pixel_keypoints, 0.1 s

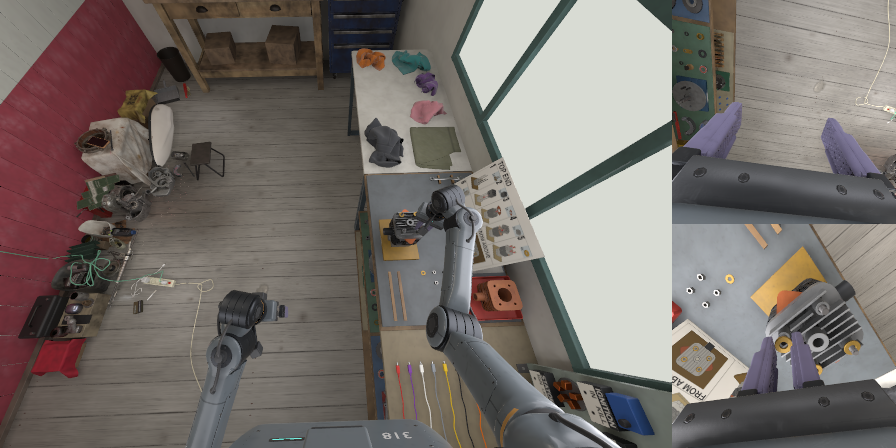R 320 12 834, 0 40 92, -88 -43 19, 20. L -203 266 669, 0 40 92, -100 2 -1, 94. Base. Head -2 66. Camera 1008, 0 -40 -92

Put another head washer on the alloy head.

R596483508588507508580502505 L418628500 B500500500
